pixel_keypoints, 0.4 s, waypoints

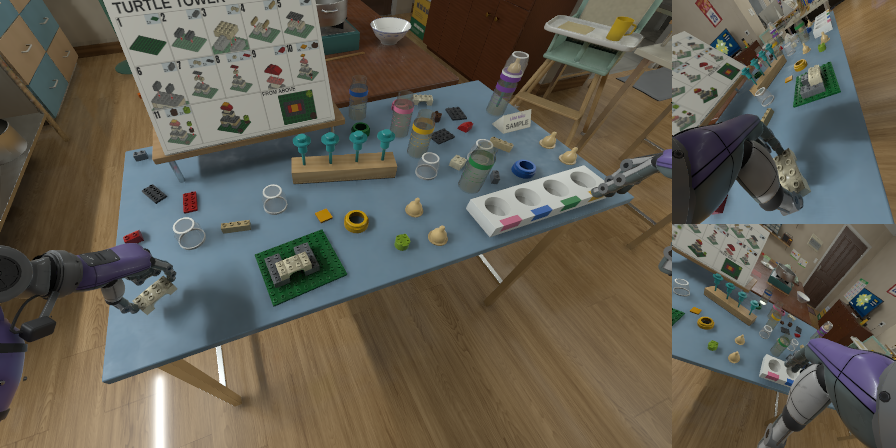R 370 -1 371, 0 61 79, -8 -79 61, 96, tips 15 -12 123, 21 106 124, 4 106 125, -13 107 122. L -331 121 540, 0 61 79, -60 63 -49, 39, tips 15 -9 124, 15 -82 126, 6 -44 65, -10 -41 57. Base. Head 0 52. Camera 1314, 0 -61 -79

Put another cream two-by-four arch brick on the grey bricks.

R879379501830558503766448501t500500500i500500500m500500500r500500500 L309512481331584493354560476t501480498i502519498m500499498r500498498 B500500500 E499499
